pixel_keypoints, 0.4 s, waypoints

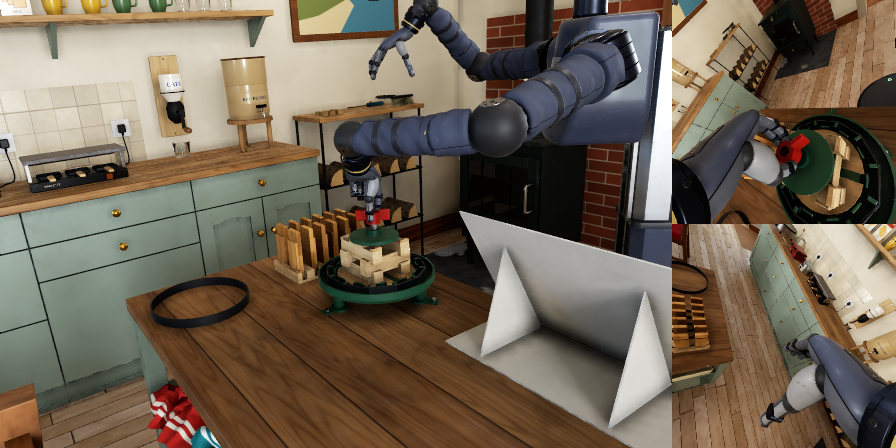R 171 -456 1603, 7 95 30, -98 1 21, 96, tips 15 -12 123, 21 106 124, 4 106 125, -13 107 122, -28 104 102. L 84 -25 1222, 7 94 34, -24 34 -91, 24, tips 15 -26 124, 24 -66 125, 6 -65 125, -10 -43 56, -22 -42 51. Base. Camera 560, -7 -95 -30

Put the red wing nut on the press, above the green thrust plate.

R553214500t500500500 L534407499534486497538476502t500502500i500497500m500498500r500500500l500500500 B500500500
